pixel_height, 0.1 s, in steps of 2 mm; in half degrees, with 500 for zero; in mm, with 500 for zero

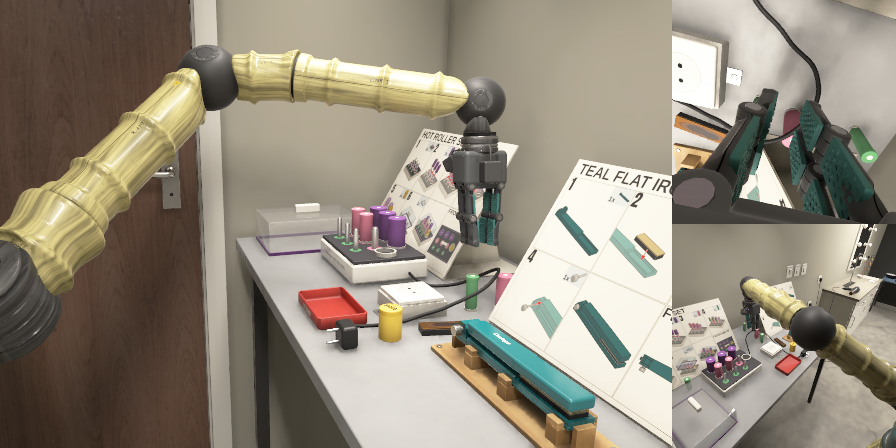R 256 268 1043, 3 99 -12, 96 0 26, 24. Camera 1240, 0 23 97, 100 -1 0

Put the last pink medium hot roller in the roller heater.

R491243480498518499497
